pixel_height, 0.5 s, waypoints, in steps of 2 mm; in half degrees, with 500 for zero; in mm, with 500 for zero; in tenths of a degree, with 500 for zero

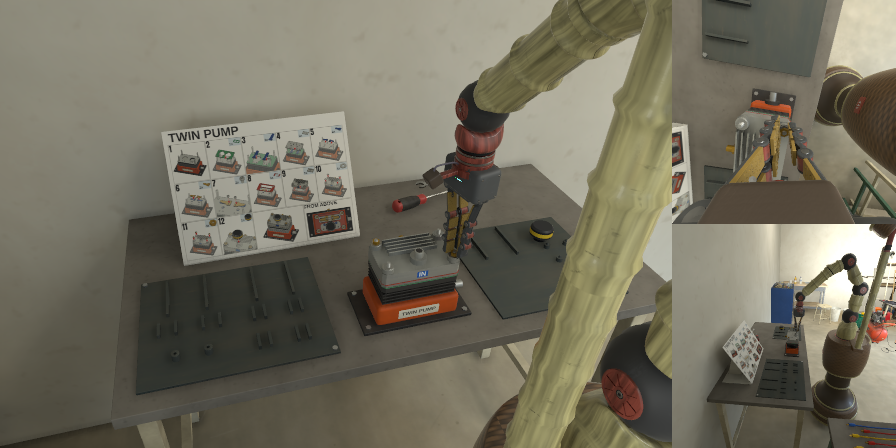R 233 610 780, 0 100 1, 45 1 -89, 12. Base. Camera 1582, 0 59 81, 100 0 0

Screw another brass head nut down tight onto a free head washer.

R458246485500635501494 B500500500
